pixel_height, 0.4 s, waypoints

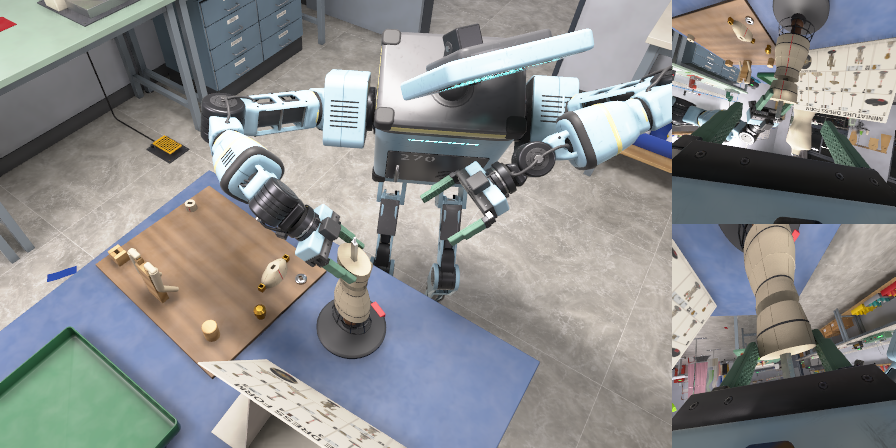R 32 820 596, 72 67 -16, 22 0 97, 73. L 208 759 660, -83 47 -30, 34 1 -94, 110. Base. Camera 1092, 0 76 65, 100 0 0

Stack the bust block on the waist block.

R352264258499501499518 L440216333500500499500 B500500500
